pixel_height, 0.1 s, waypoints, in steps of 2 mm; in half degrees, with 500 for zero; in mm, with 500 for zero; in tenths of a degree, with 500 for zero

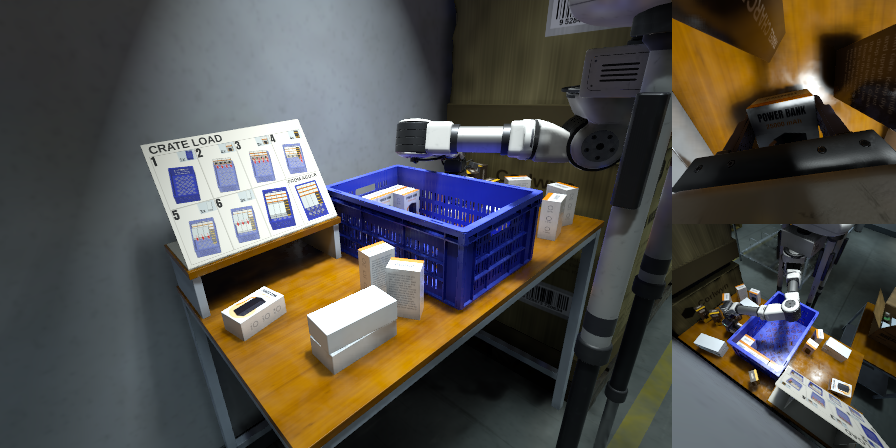R 400 484 1215, 15 98 14, 67 0 -74, 72. Base. Camera 1327, -3 39 92, 100 9 0

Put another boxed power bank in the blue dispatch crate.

R457204427500501501497 B500500500
